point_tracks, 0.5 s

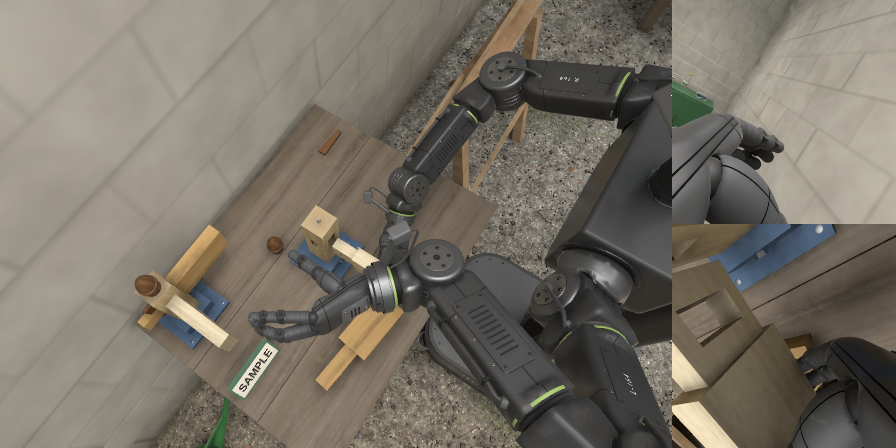R 97 106 1030, -29 90 -32, 6 36 93, 78, tips 4 -9 103, 17 82 104, -1 82 110, -16 80 103, -25 96 80. L -74 79 584, -91 -28 32, 41 -74 53, 81, tips 13 10 103, 18 -89 104, 3 -90 105, -11 -90 102, -24 -88 86. Base. Camera 1147, -6 -36 -93
0: (392.5, 222.0, 1.069)
1: (379.3, 264.6, 0.984)
2: (378.1, 276.1, 1.076)
3: (0.004, -0.009, 0.103)
4: (0.017, 0.082, 0.104)
5: (-0.001, 0.082, 0.110)
6: (-0.016, 0.080, 0.103)
7: (-0.025, 0.096, 0.080)
10: (364.2, 318.6, 0.546)
11: (294.3, 254.7, 0.611)
12: (255.8, 319.8, 0.558)
13: (0.013, 0.010, 0.103)
14: (0.018, -0.089, 0.104)
15: (0.003, -0.090, 0.105)
16: (-0.011, -0.090, 0.102)
17: (-0.024, -0.088, 0.086)
base: (0.000, 0.000, 0.000)

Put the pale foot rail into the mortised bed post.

0: (391.0, 220.3, 1.073)
1: (379.0, 263.4, 0.993)
2: (375.6, 273.2, 1.071)
3: (0.004, 0.023, 0.106)
4: (0.017, 0.070, 0.106)
5: (0.000, 0.074, 0.110)
6: (-0.016, 0.066, 0.103)
7: (-0.023, 0.097, 0.079)
10: (364.5, 318.5, 0.546)
11: (294.5, 254.6, 0.611)
12: (256.0, 319.6, 0.558)
